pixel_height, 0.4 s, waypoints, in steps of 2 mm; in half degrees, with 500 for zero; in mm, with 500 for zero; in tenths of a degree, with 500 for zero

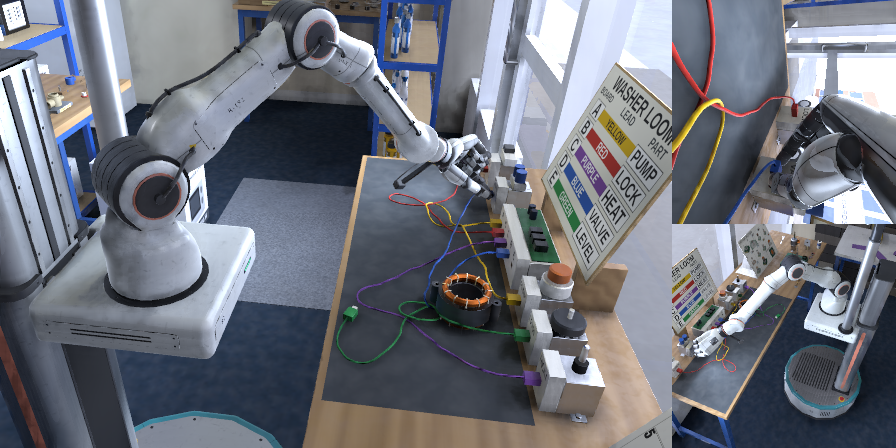R 398 653 1254, 77 63 -10, 15 -3 99, 3, tips 21 49 176, 22 84 178, 10 64 89, -15 62 79, -32 59 72. Base. Camera 1555, 1 52 85, 100 -3 0

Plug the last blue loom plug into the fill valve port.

R486189451500500500497t502526491i504475491m500500500r500500499l501500500
